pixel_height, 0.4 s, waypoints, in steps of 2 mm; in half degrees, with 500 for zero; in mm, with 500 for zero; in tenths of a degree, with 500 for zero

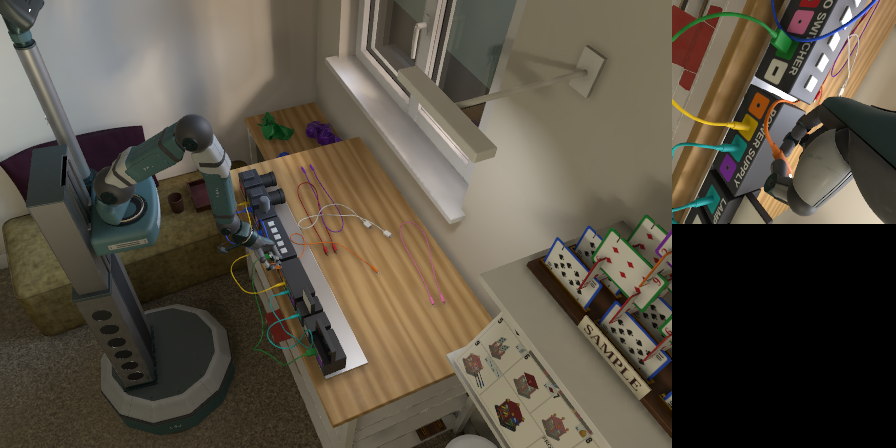R -140 1428 1054, 54 56 -63, 43 45 78, 1, tips 19 34 107, 20 55 108, 6 45 63. Base. Camera 2351, 3 75 66, 100 -4 0

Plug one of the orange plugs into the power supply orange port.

R262271455468461520499t500506497i500494496m500500501 B500500500
